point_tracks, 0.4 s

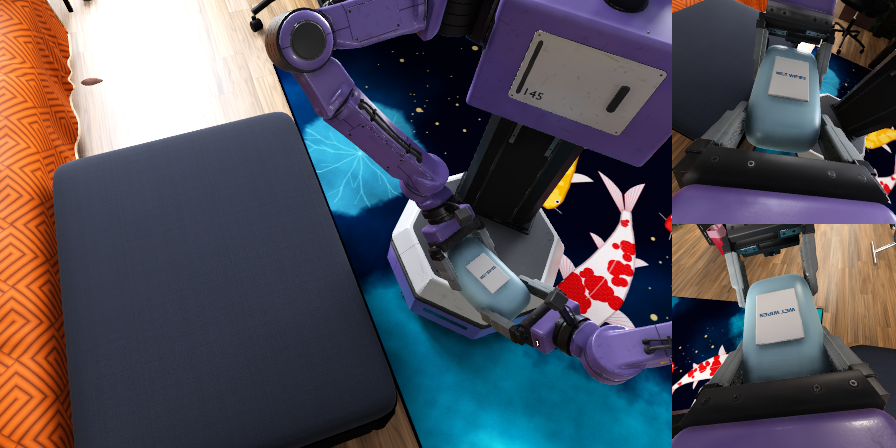R 268 89 993, 50 84 20, -78 54 -31, 88. L 319 141 953, -52 -29 80, 79 -53 31, 94. Camera 1592, 2 -48 -88
0: (444.2, 216.7, 0.969)
1: (491.4, 253.3, 1.010)
2: (452.6, 284.7, 0.976)
10: (561.8, 327.8, 0.857)
11: (526.0, 281.1, 0.971)
12: (484.5, 316.6, 0.936)

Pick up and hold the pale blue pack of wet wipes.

0: (444.2, 216.4, 0.968)
1: (489.8, 254.5, 1.007)
2: (454.6, 283.0, 0.977)
10: (547.6, 316.7, 0.874)
11: (513.9, 272.3, 0.989)
12: (472.8, 306.8, 0.953)
